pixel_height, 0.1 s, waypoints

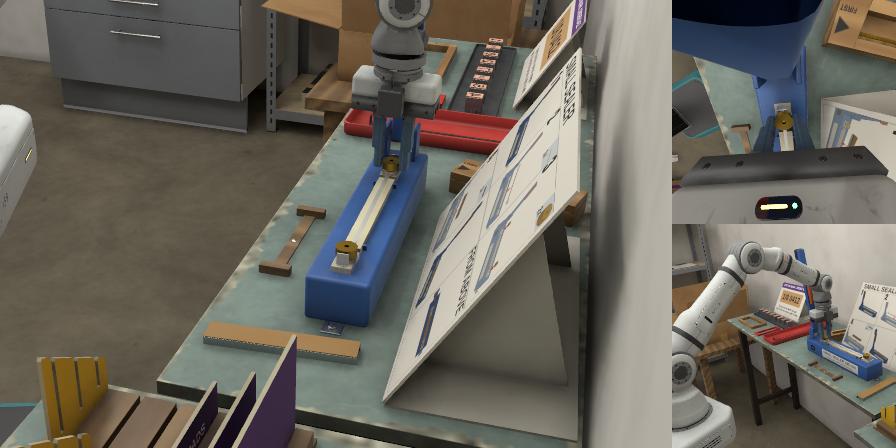R 95 507 1136, 0 100 1, 96 0 -27, 24. Base. Camera 592, 2 47 88, 100 -4 0

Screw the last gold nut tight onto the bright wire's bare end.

R390157085500530501476 B500500500
